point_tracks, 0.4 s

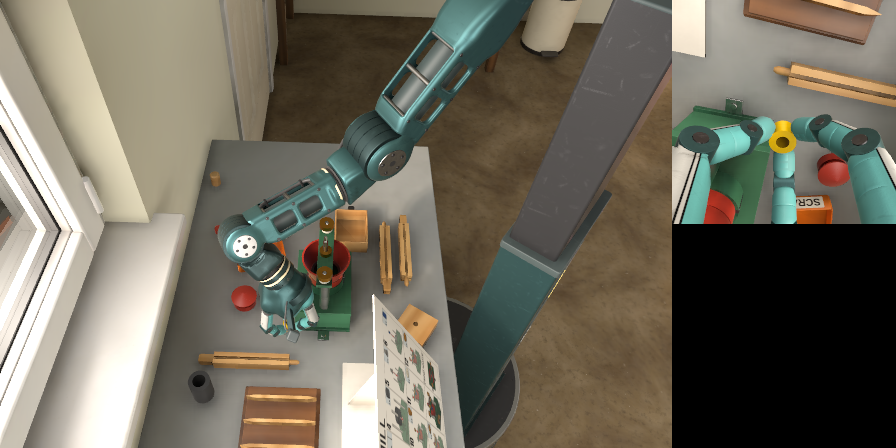R -90 188 1042, -2 63 78, -95 -27 19, 17, tips 0 -17 152, 13 8 152, -15 9 152. Base. Camera 1042, 3 -63 -78
0: (284.4, 288.0, 0.949)
1: (296.4, 324.9, 1.039)
2: (278.4, 319.1, 1.046)
3: (0.000, -0.017, 0.152)
4: (0.013, 0.008, 0.152)
5: (-0.015, 0.009, 0.152)
base: (0.000, 0.000, 0.000)

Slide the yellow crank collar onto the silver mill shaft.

0: (251.6, 251.9, 0.933)
1: (260.9, 293.5, 1.021)
2: (253.7, 286.3, 1.031)
3: (0.000, -0.010, 0.149)
4: (0.004, 0.002, 0.147)
5: (-0.007, 0.003, 0.148)
base: (0.000, 0.000, -0.001)
